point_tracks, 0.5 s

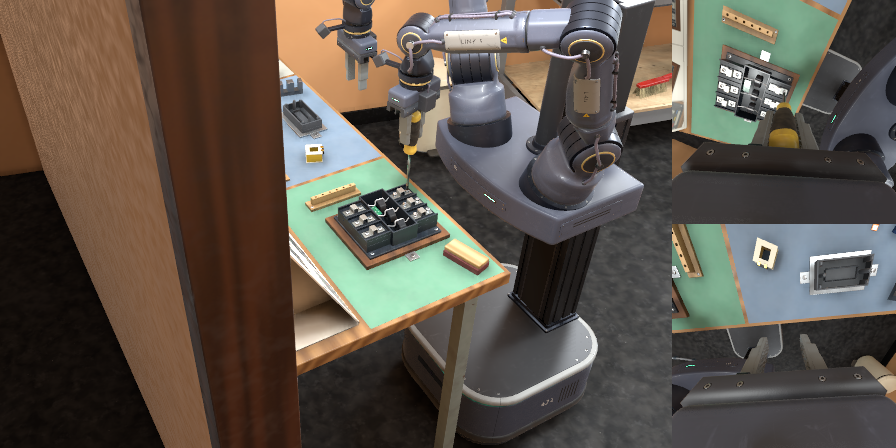R 49 -348 1796, 1 77 64, -48 -56 67, 45. L 157 -186 1551, 0 77 64, 71 -45 54, 29. Base. Camera 1915, 0 -77 -64
0: (356.0, 32.5, 1.719)
1: (362.3, 84.6, 1.774)
2: (348.7, 73.0, 1.818)
10: (414.0, 82.6, 1.474)
11: (417.9, 129.1, 1.564)
12: (402.6, 138.2, 1.538)
base: (0.000, 0.000, 0.000)

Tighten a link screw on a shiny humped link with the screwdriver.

10: (413.5, 83.9, 1.476)
11: (414.7, 135.6, 1.550)
12: (405.1, 134.1, 1.555)
